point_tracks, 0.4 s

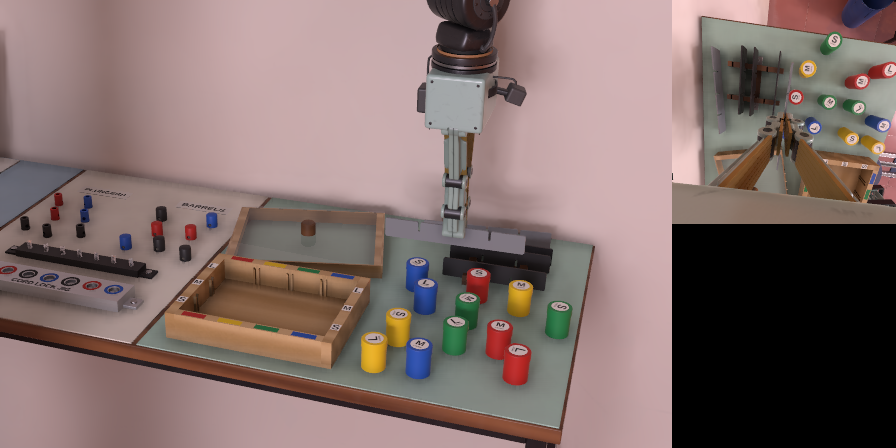R 176 -4 1465, 0 90 44, -30 42 -85, 2. Base. Camera 740, 2 -90 -43
0: (458.4, 145.1, 1.412)
1: (455.6, 217.5, 1.474)
2: (452.6, 223.7, 1.456)
base: (0.000, 0.000, 0.000)

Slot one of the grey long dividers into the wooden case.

0: (398.3, 154.1, 1.375)
1: (396.2, 228.8, 1.436)
2: (392.7, 234.6, 1.419)
